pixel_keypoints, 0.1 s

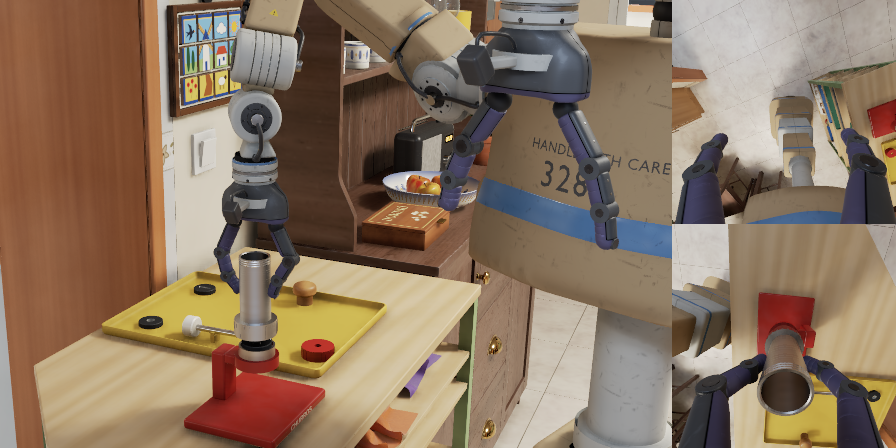R -109 84 1250, -2 96 29, -94 -11 32, 36, tips 0 -26 146, 0 27 146. L 152 -10 745, -2 96 28, -72 -21 66, 126, tips 0 75 146, 0 -74 147. Base. Camera 633, 2 -96 -28

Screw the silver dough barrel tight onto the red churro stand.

R419473501433602503406596500t500524490i500465485 L696259500 B500500500
